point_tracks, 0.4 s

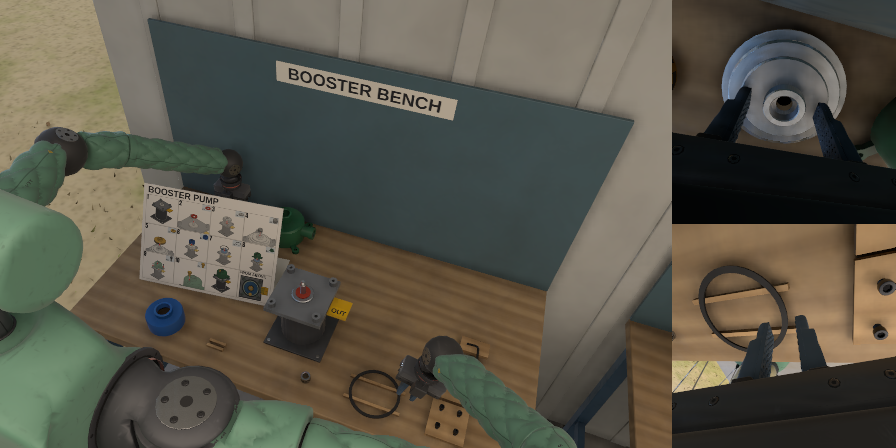R 176 418 1288, -28 62 73, 90 44 -4, 24. L -343 -42 1772, -4 71 70, 94 27 -22, 66. Base. Camera 1997, 4 -71 -70
0: (425.7, 371.7, 1.200)
1: (398.0, 387.6, 1.288)
2: (414.2, 395.7, 1.287)
10: (230.7, 183.8, 1.688)
11: (245.7, 214.1, 1.762)
12: (223.2, 207.5, 1.782)
base: (0.000, 0.000, 0.000)

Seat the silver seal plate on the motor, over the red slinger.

0: (425.7, 371.6, 1.200)
1: (398.0, 387.5, 1.289)
2: (414.2, 395.6, 1.287)
10: (230.9, 183.7, 1.689)
11: (241.3, 212.7, 1.767)
12: (227.8, 208.7, 1.778)
